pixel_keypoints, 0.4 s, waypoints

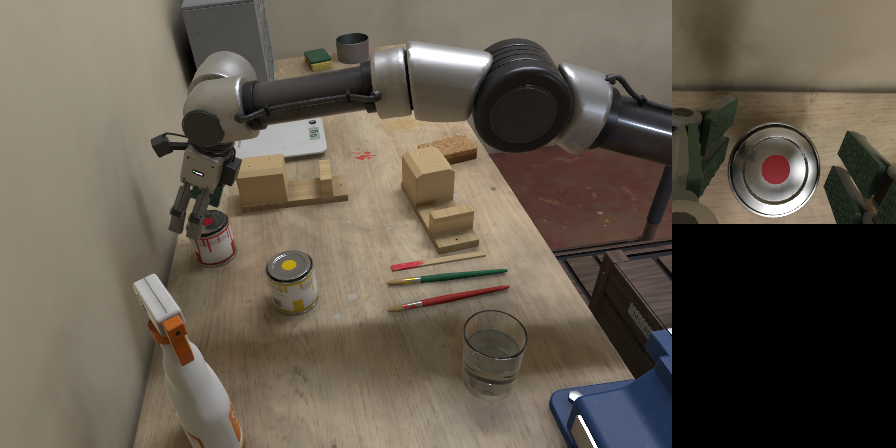R -236 -20 887, -33 69 65, 18 -63 76, 79. Camera 608, -9 -78 -62

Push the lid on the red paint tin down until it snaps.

R371392493
